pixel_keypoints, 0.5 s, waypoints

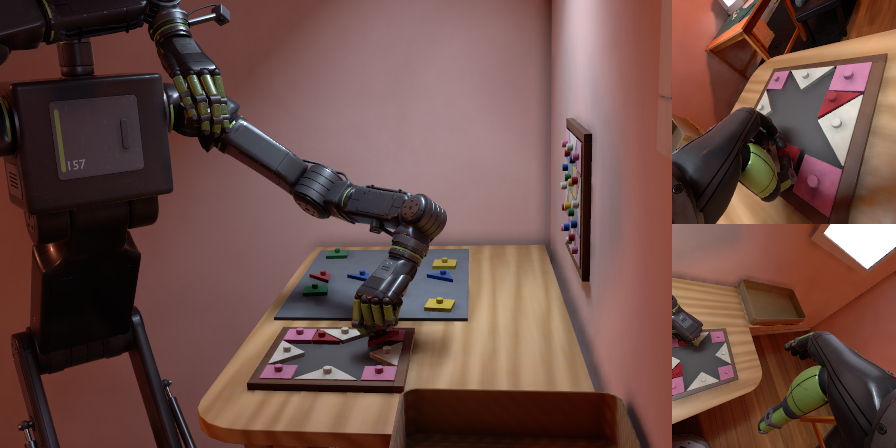R -205 -157 1225, 5 97 23, 56 16 -81, 96, tips 15 -12 123, 21 106 124, 4 106 125, -13 107 122, -28 104 102. L 73 194 1354, 6 97 23, 77 -19 61, 3, tips 18 -33 106, 18 -57 109, 7 -45 63, -10 -42 56, -22 -42 51. Base. Camera 1311, -6 -97 -23

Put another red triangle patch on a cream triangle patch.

R362233500354347500386353500 L538574502545671501537675503t500497498i501506497m500500500r500500500l501501500 B500500500
